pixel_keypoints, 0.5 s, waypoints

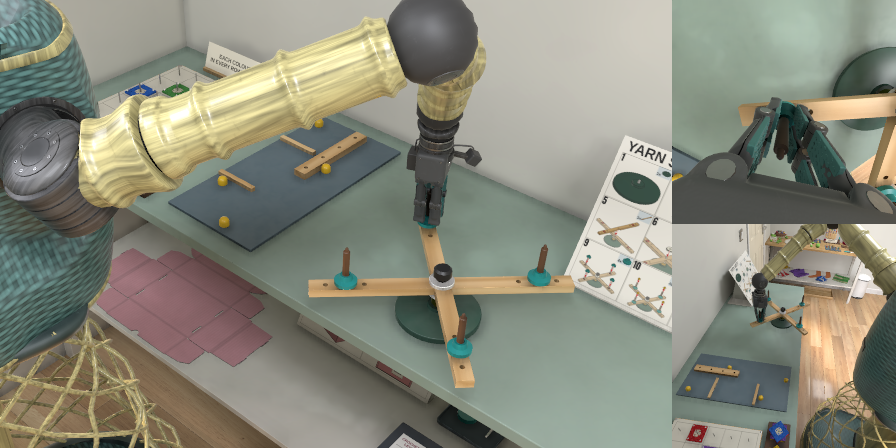R 180 -26 1705, -2 80 60, -31 57 -77, 19. Base. Camera 1109, 2 -80 -60

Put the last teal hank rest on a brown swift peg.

R597402500594467504588492496 B500500500
